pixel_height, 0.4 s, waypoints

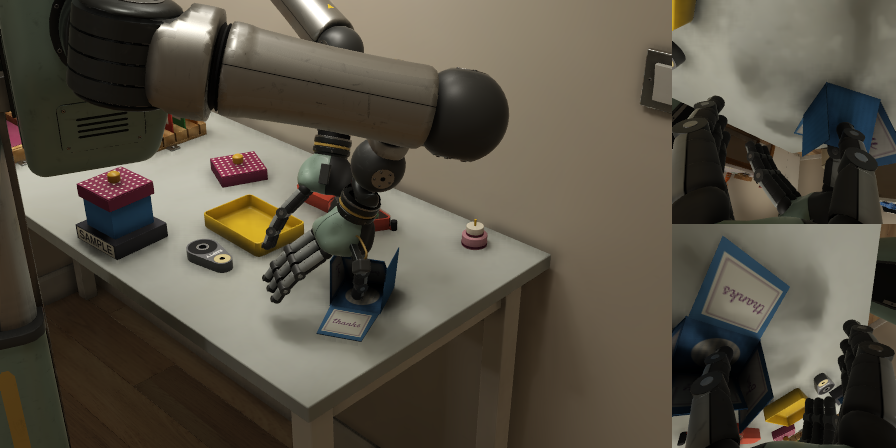R -42 764 1193, -39 92 9, -87 -33 -36, 126, tips 0 -71 146, 23 74 147, 0 74 147, -23 74 147. L -47 737 1270, -18 88 -43, 98 13 -15, 126, tips 0 73 146, 23 -74 146, 0 -74 146, -23 -74 147. Base. Camera 807, -1 48 88, 100 2 0

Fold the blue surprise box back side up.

R319275069498501504500t500497499i500500500m500500500 L311259055500500501500t500500500i500500500m500500500r500500500 B500500500
